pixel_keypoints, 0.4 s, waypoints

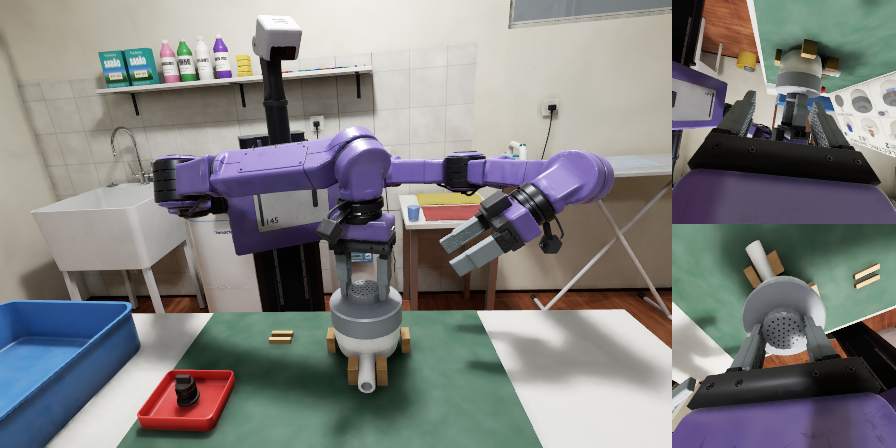R 47 104 576, 8 94 34, -93 -6 37, 54. L 197 50 586, -77 57 28, -9 34 -94, 75. Base. Camera 1281, -7 -94 -33

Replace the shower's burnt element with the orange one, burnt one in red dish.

R524492498535609470522582525 L683482498624563499611527499 B500500500
